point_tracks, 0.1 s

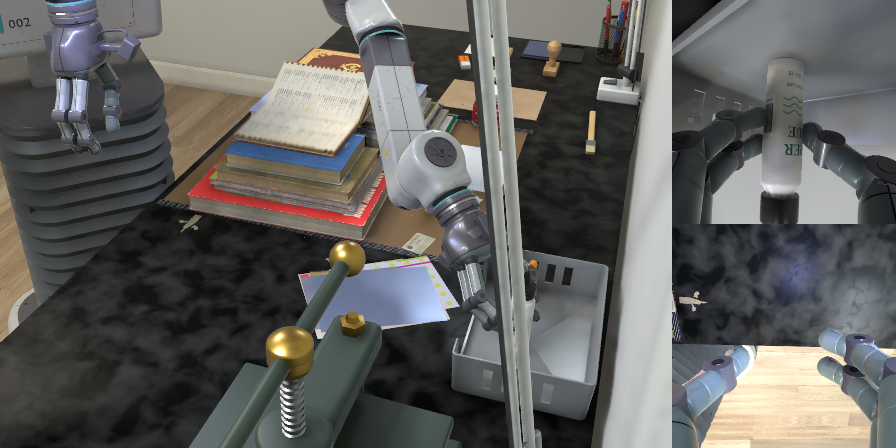R -314 -122 1054, 6 87 48, -26 48 -84, 52, tips 0 -35 146, 12 34 146, -12 33 146. L 235 118 1025, 45 85 -26, 84 -30 45, 22, tips 0 20 145, 12 -20 146, -12 -19 146. Camera 724, 0 -84 -55
0: (78.7, 41.9, 0.996)
1: (111.2, 121.0, 1.084)
2: (83.8, 141.7, 1.024)
3: (0.000, -0.035, 0.146)
4: (0.012, 0.034, 0.146)
5: (-0.012, 0.033, 0.146)
10: (471.1, 235.1, 1.057)
11: (529.2, 309.3, 1.035)
12: (505.0, 320.9, 1.016)
13: (0.000, 0.020, 0.145)
14: (0.012, -0.020, 0.146)
15: (-0.012, -0.019, 0.146)

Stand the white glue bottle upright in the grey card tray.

5: (-0.012, 0.034, 0.146)
10: (471.3, 235.2, 1.057)
11: (530.8, 308.7, 1.036)
12: (503.6, 321.8, 1.015)
13: (0.000, 0.023, 0.145)
14: (0.012, -0.023, 0.147)
15: (-0.012, -0.022, 0.146)
